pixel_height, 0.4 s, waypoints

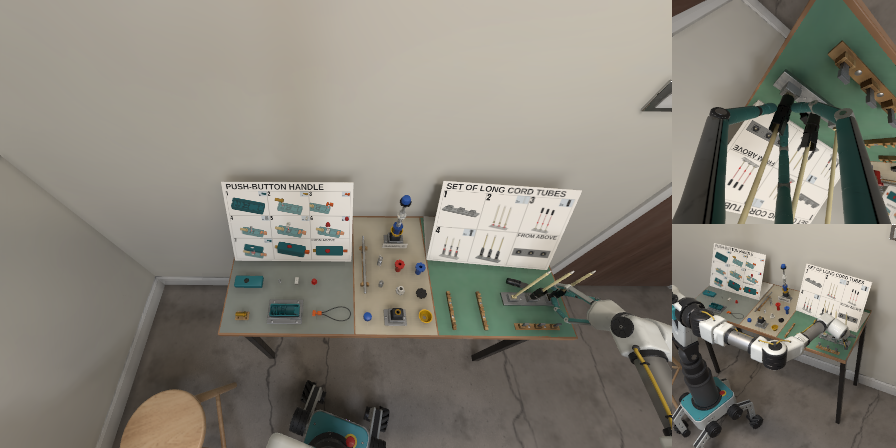R 700 949 335, -7 77 64, -99 0 -11, 26, tips 0 -19 200, 17 10 200, -18 10 200. Base. Camera 1012, -1 84 54, 100 1 0

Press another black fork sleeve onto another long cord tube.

R557293063500500500481t500509497i489494496m511494497 B500500500
